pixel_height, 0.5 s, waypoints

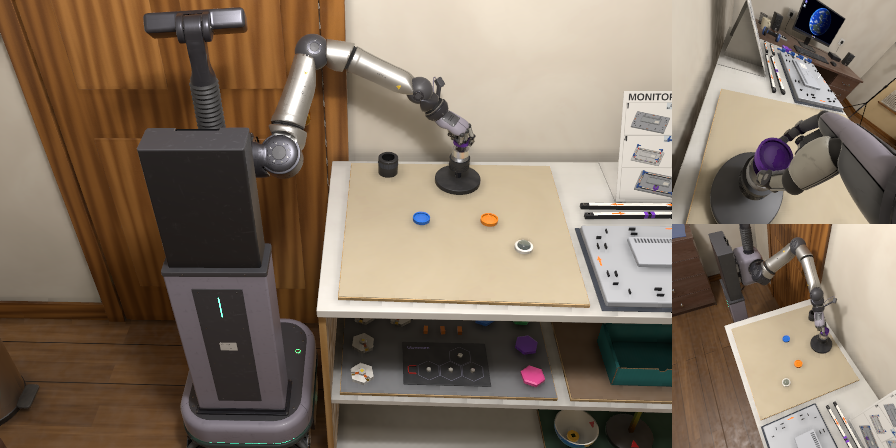R 313 1019 1553, 24 93 29, 78 0 -63, 26, tips 13 12 105, 13 64 105, 5 38 52, -9 36 47. Base. Camera 1174, -2 64 76, 100 3 0

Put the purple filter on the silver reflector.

R461143144498500502485t502522496i502478495m500500500r500499501 B500500500
